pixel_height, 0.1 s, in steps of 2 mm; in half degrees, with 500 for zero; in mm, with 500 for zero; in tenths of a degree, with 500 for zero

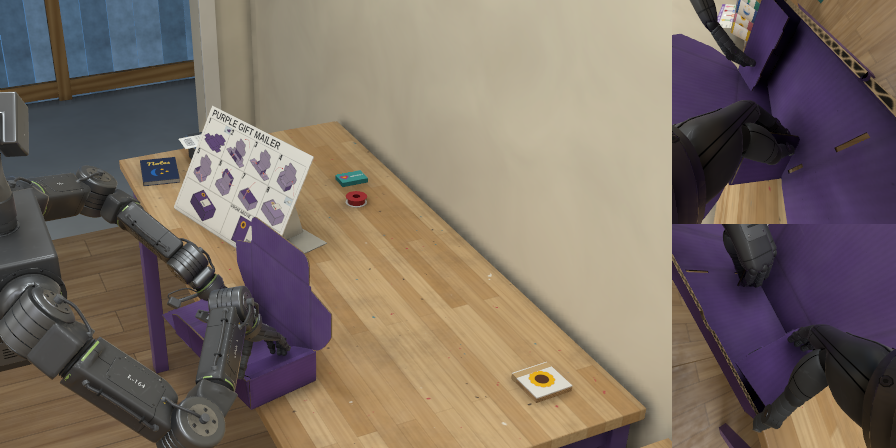R -158 1264 1621, 0 99 -15, 52 13 84, 81, tips 12 -19 99, 17 97 99, 3 101 100, -10 100 97, -23 95 80. L -212 1318 1801, 23 94 27, -78 1 63, 0, tips 12 -35 104, 18 -45 106, 6 -43 104, -10 -41 100, -22 -39 91. Base. Camera 2118, 0 50 87, 100 0 0

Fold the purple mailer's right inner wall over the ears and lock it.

R261363430488487512500t500500500i500501500m501497501r500499501l500500500 L239337393500500502500t506464478i497523488m498509496r500501499l499500500 B500500500
